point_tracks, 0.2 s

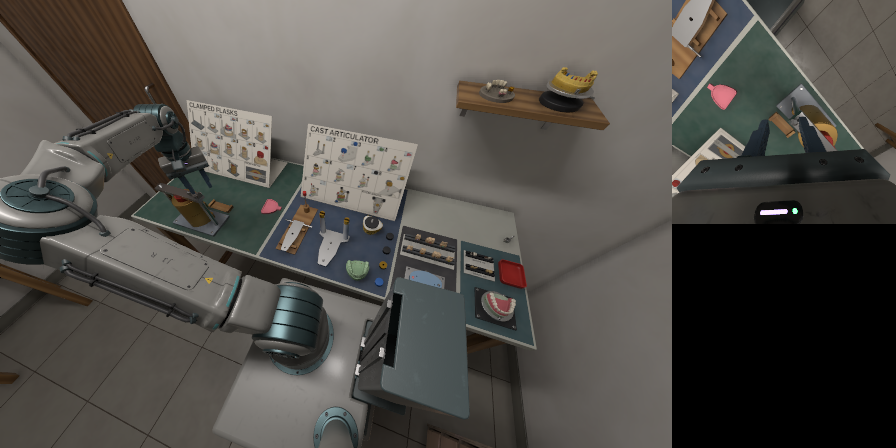R -442 -122 729, -1 60 80, -83 44 -34, 42. Base. Head -74 54. Camera 733, 0 -59 -80
0: (179.0, 154.6, 0.633)
1: (209.1, 182.0, 0.740)
2: (189.2, 189.4, 0.719)
base: (0.000, 0.000, 0.000)
head: (-1.283, 0.934)

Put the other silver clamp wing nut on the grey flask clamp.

0: (198.2, 155.2, 0.635)
1: (225.4, 182.5, 0.741)
2: (206.0, 189.8, 0.721)
